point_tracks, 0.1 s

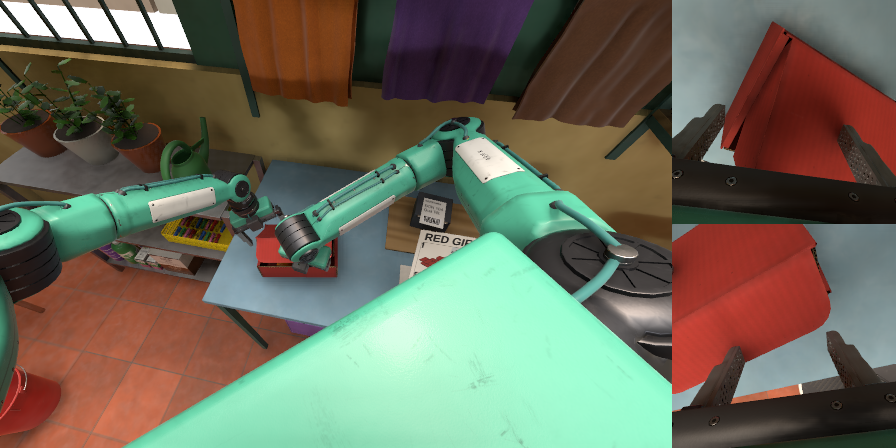R -68 100 703, 2 35 94, 95 27 -12, 80. L -203 29 799, 23 57 79, 92 -40 2, 110. Base. Head -30 54. Camera 790, 0 -58 -81
0: (303.3, 248.8, 0.591)
1: (291.4, 255.3, 0.709)
2: (327.2, 266.3, 0.697)
10: (247.6, 207.8, 0.705)
11: (287.2, 223.8, 0.800)
12: (247.2, 241.3, 0.797)
base: (0.000, 0.000, 0.000)
head: (-0.521, 0.944)

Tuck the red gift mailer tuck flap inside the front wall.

0: (303.5, 247.7, 0.606)
1: (291.1, 255.2, 0.723)
2: (326.6, 264.9, 0.713)
10: (245.1, 210.2, 0.696)
11: (285.3, 225.3, 0.793)
12: (245.2, 244.2, 0.788)
